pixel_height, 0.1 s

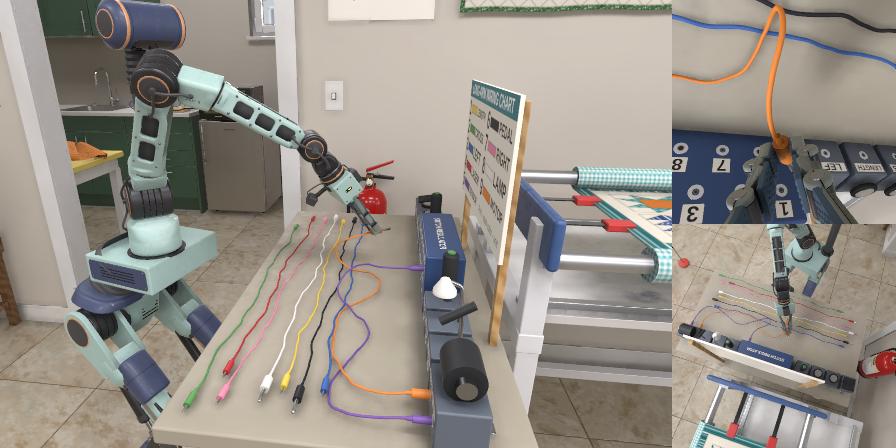R 93 420 1113, 55 80 23, -39 0 92, 15. Base. Camera 548, 0 35 94, 100 0 0

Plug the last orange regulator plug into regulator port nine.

R374229140500528500486 B500500500
